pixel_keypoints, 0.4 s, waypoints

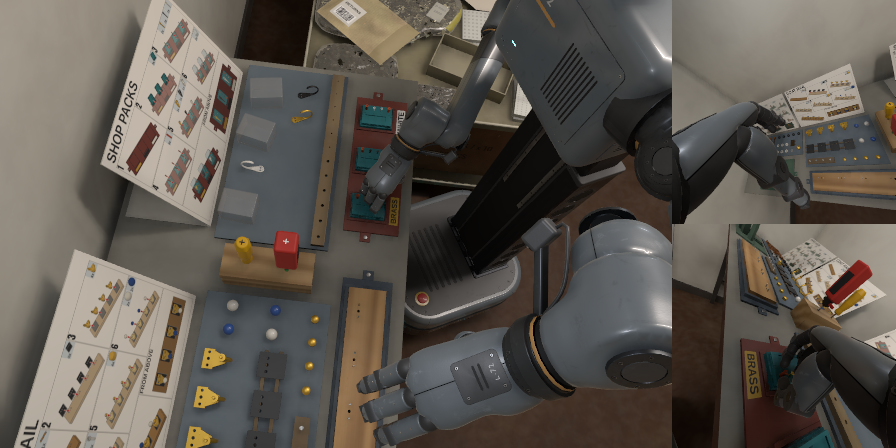R 98 -55 1183, -15 43 89, -65 64 -41, 5, tips 17 31 107, 25 61 109, 6 44 74, -13 40 66. L 90 155 525, -6 36 93, 94 -30 17, 96, tips 17 13 122, 29 -106 123, 6 -107 125, -18 -107 121. Base. Camera 1097, 6 -36 -93

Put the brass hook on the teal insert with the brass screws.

R545396485538433488529446485t500500500i500501499m500500500r500500500 B500500500
